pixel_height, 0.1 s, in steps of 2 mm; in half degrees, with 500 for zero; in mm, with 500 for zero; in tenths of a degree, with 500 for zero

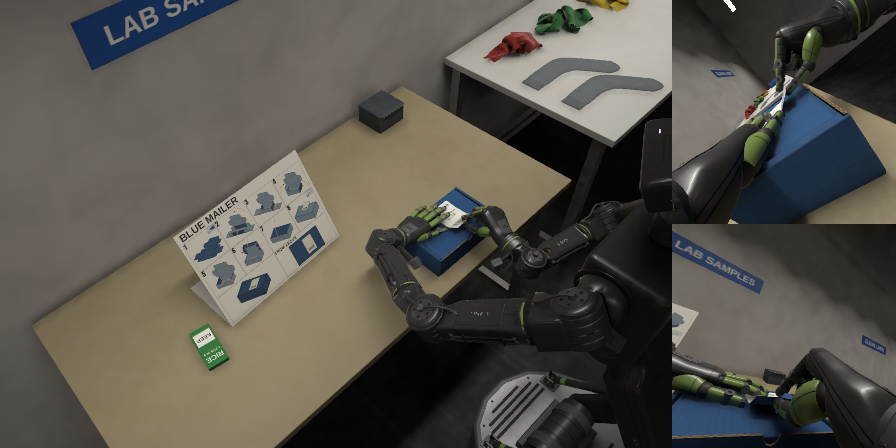R 282 1228 1059, -62 51 59, -5 -79 62, 0, tips 13 34 124, 17 50 125, 6 45 63, -11 43 56, -22 42 51. L 172 1320 1055, 29 92 28, -66 40 -63, 32, tips 56 -104 74, 27 -147 93, 5 -156 97, -18 -148 93, -40 -124 83. Base. Camera 2186, -5 76 65, 100 7 0

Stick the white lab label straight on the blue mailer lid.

R465218479500500500514t502491500i498513500m500500506r500499503l500499503 L424245426494500505485t500500501i500509511m498508510r501510511l500502503 B500500500
